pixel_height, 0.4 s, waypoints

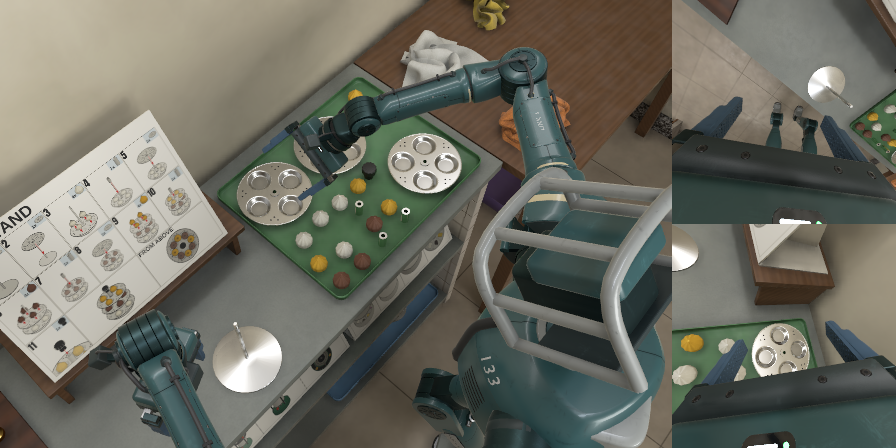R -107 1112 797, -73 67 -12, -59 -53 61, 110. L -238 989 303, 0 100 0, 28 0 96, 110. Base. Camera 1292, -1 86 52, 100 1 0

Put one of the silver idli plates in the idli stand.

R307179149459528474500 L181390303
